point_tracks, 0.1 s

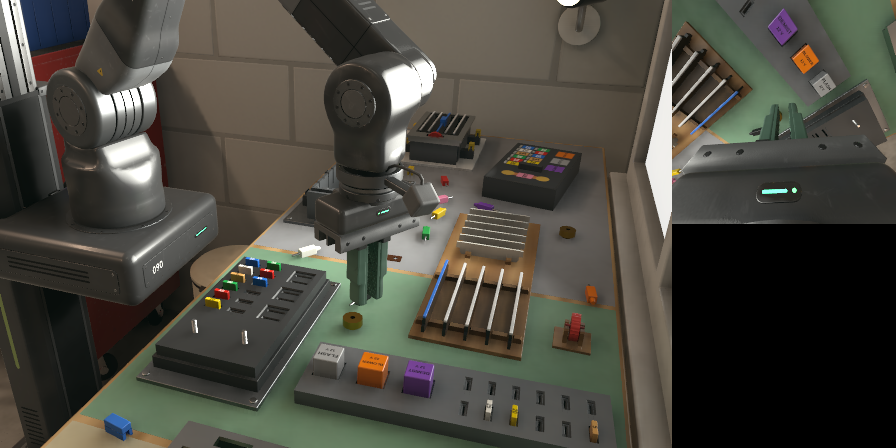R 35 75 721, 0 90 43, -80 26 -54, 13. Base. Camera 466, 0 -90 -43
0: (368.0, 191.4, 0.669)
1: (376.3, 284.0, 0.730)
2: (354.1, 293.1, 0.713)
base: (0.000, 0.000, 0.000)

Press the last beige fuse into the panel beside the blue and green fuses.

0: (423.6, 206.1, 0.635)
1: (429.6, 304.1, 0.692)
2: (403.3, 310.6, 0.681)
